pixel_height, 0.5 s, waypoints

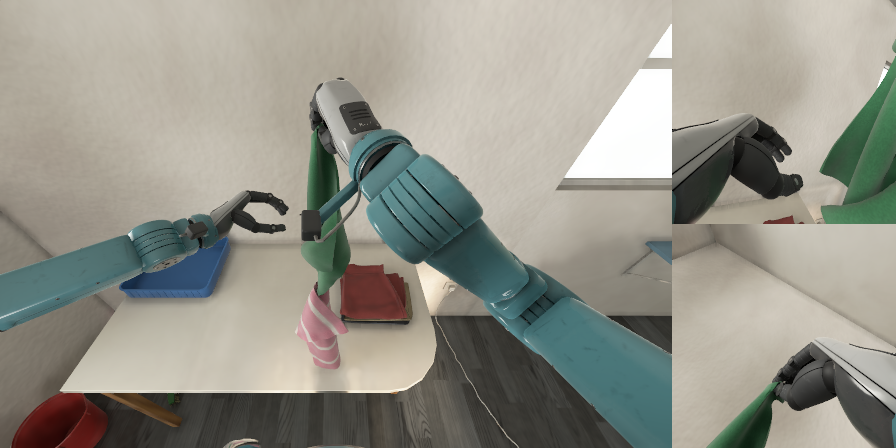R -21 145 363, -29 53 80, -19 -85 49, 0, tips 15 46 121, 21 55 126, 4 54 124. L -120 355 414, 87 47 16, 3 28 -96, 31, tips 15 -24 124, 21 -70 125, 4 -70 125. Base. Head 0 42. Camera 1011, 0 67 74, 100 0 0

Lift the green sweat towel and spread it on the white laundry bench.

R321129867t506530482i498475486m501490494 L286212676469489489499t500500500i500500500m500500500 B500500500
